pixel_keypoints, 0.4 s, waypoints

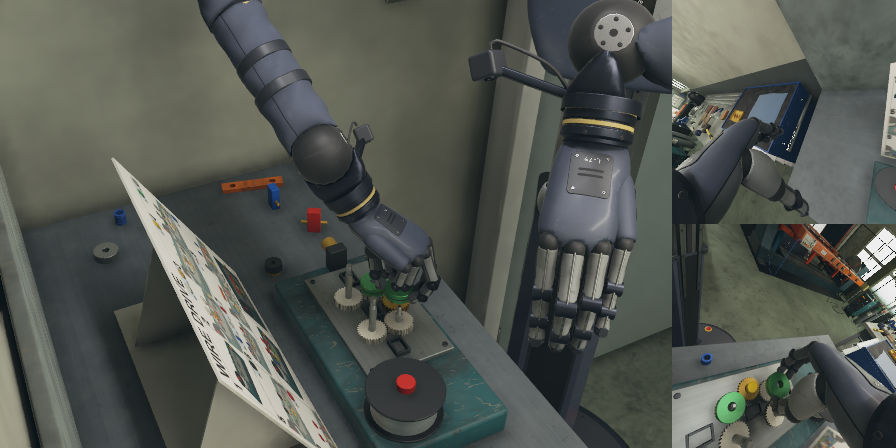R 84 83 1090, -1 78 63, 94 23 -27, 32, tips 15 23 124, 23 71 125, 6 69 125, -10 43 56, -22 42 51. L 192 59 734, 0 78 62, 26 -60 76, 96, tips 15 12 123, 21 -106 124, 4 -106 125, -13 -107 122, -28 -104 102. Camera 1739, 0 -78 -62

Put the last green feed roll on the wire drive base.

R568495500549595498575605501t501518495i499491498m500491497r500500500l501499501 L735433501713535501706662500
